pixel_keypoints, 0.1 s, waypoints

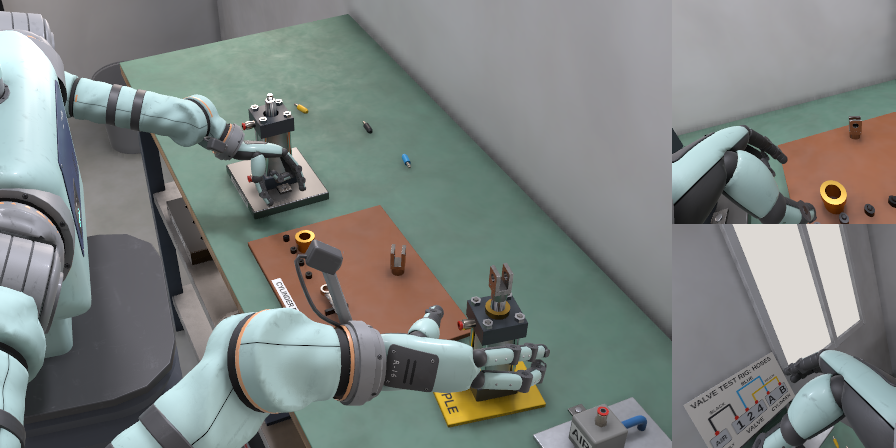R 127 95 798, 57 -16 80, 80 32 -50, 81, tips 13 -10 103, 18 89 104, 3 90 105. L -88 -55 1624, 39 91 16, -84 42 -34, 34, tips 13 -7 105, 13 -71 106, 5 -37 62. Base. Camera 1066, -3 -78 -62

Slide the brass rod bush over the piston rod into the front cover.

R575726501596632501699699501 L419372499437476495464453501t500500500i500500499m500500500 B500500500
